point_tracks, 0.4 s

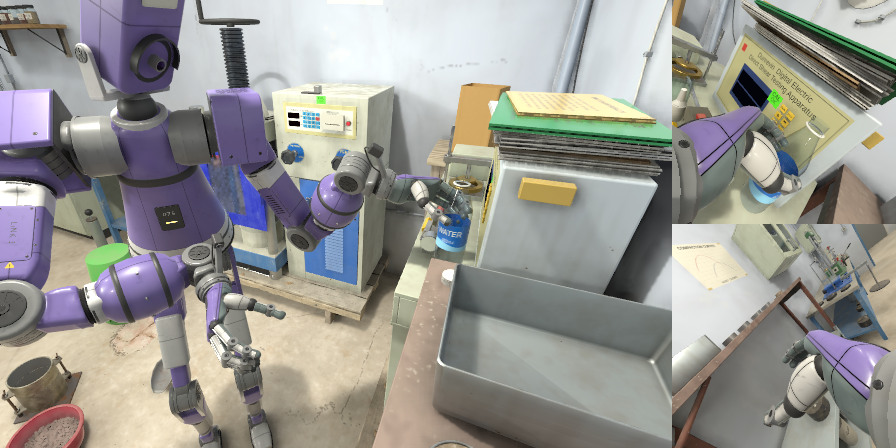R -118 185 556, 94 32 -13, -28 47 -84, 78, tips 15 0 125, 21 93 126, 4 93 125, -12 94 122. L 233 -19 642, 56 67 -49, -80 30 -52, 48, tips 16 -12 125, 20 -75 125, 4 -75 125, -13 -75 122. Camera 442, -1 -87 -49
0: (201.6, 307.3, 0.572)
1: (277.1, 312.4, 0.597)
2: (250.5, 356.2, 0.516)
3: (0.015, 0.000, 0.125)
4: (0.021, 0.093, 0.126)
5: (0.004, 0.093, 0.125)
6: (-0.012, 0.094, 0.122)
10: (412.9, 176.4, 0.700)
11: (443.7, 218.5, 0.624)
12: (465.3, 208.6, 0.660)
13: (0.016, -0.012, 0.125)
14: (0.020, -0.075, 0.125)
15: (0.004, -0.075, 0.125)
16: (-0.013, -0.075, 0.122)

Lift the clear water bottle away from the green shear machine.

0: (201.7, 307.3, 0.572)
1: (277.1, 312.5, 0.597)
2: (250.5, 356.2, 0.516)
6: (-0.012, 0.093, 0.122)
10: (415.9, 169.5, 0.704)
11: (425.9, 212.0, 0.624)
12: (451.5, 209.0, 0.634)
13: (0.017, -0.043, 0.119)
14: (0.020, -0.058, 0.121)
15: (0.004, -0.066, 0.123)
16: (-0.012, -0.070, 0.121)
